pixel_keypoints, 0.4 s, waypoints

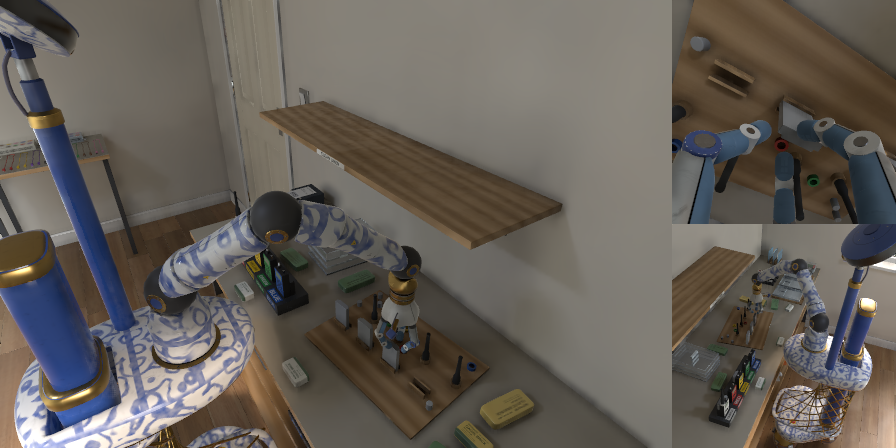R 157 301 1055, 2 86 51, -63 -39 67, 28, tips 0 -22 147, 19 11 146, -19 11 147. Base. Camera 915, -2 -86 -51

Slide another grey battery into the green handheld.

R562633513567694510552676514t500498500i501501500m498501500 B500500500
